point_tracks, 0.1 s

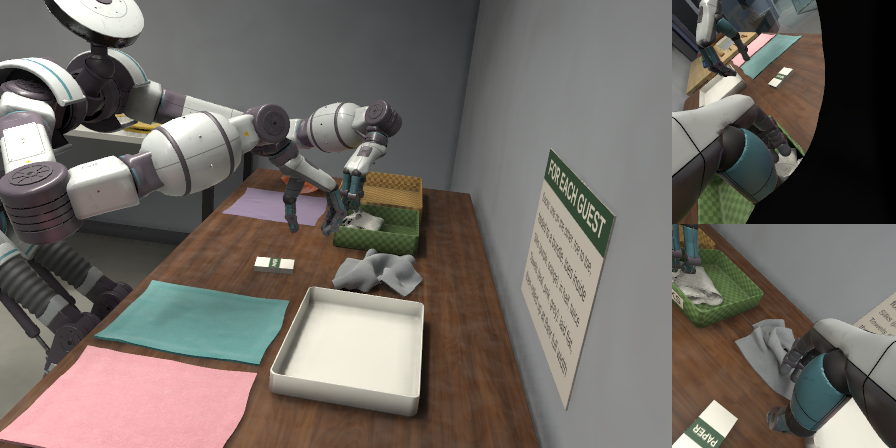R -56 3 1398, -9 94 33, 98 3 20, 49, tips 21 23 153, 30 93 154, 6 93 154. L 49 -59 1746, -9 94 33, 39 -27 88, 31, tips 22 -32 153, 30 -83 154, 6 -83 154. Base. Camera 1402, 9 -94 -33
0: (313.9, 171.9, 1.359)
1: (294.1, 223.7, 1.391)
2: (325.0, 224.5, 1.405)
3: (0.021, 0.023, 0.153)
4: (0.030, 0.093, 0.154)
5: (0.006, 0.093, 0.154)
10: (357.2, 159.5, 1.706)
11: (356.0, 199.4, 1.768)
12: (349.4, 203.8, 1.723)
13: (0.022, -0.032, 0.153)
14: (0.030, -0.083, 0.154)
15: (0.006, -0.083, 0.154)
base: (0.000, 0.000, 0.000)

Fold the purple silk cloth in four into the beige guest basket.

0: (313.8, 171.9, 1.359)
1: (294.0, 223.7, 1.391)
2: (324.9, 224.5, 1.405)
3: (0.022, 0.023, 0.153)
5: (0.006, 0.093, 0.155)
10: (357.2, 154.9, 1.705)
11: (355.4, 194.8, 1.767)
12: (349.9, 199.4, 1.722)
14: (0.030, -0.084, 0.154)
15: (0.005, -0.083, 0.154)
